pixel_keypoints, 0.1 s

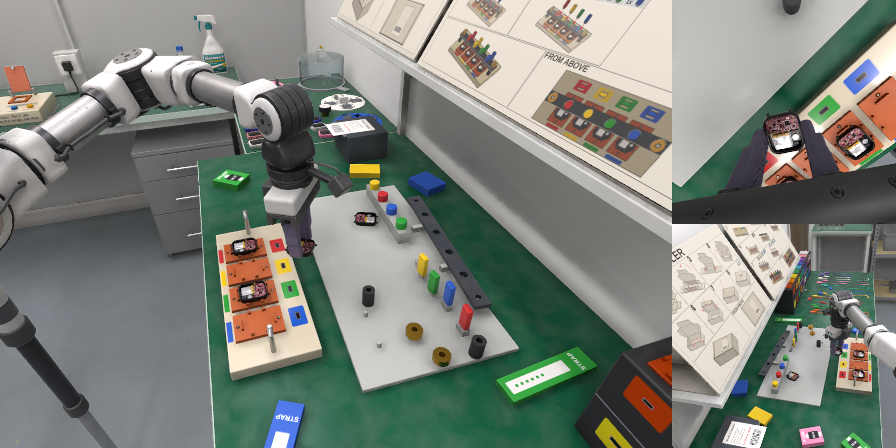R -59 29 676, 5 80 60, -28 59 -76, 37. Base. Camera 506, -2 -80 -59

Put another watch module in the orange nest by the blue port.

R434458423447538432443571430
